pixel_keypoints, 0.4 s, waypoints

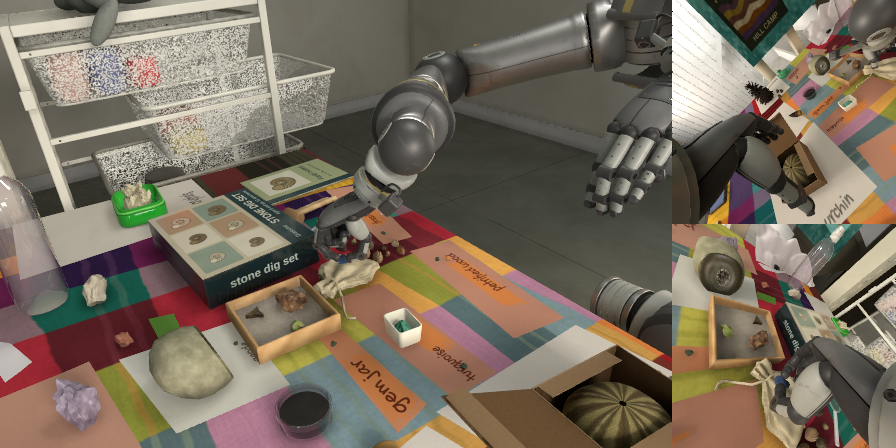R 9 55 781, 8 88 47, -96 -6 28, 3, tips 14 27 91, 15 47 92, 5 37 58, -8 34 52, -18 34 46. L 296 -38 533, 9 88 47, 86 -30 40, 81, tips 13 10 103, 18 -89 104, 3 -90 105, -11 -90 102, -24 -88 86. Camera 475, -9 -88 -47

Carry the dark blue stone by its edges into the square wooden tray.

R453471449469584456456586448t500504499i500497499m500500500r500500500l500500500 L812264500
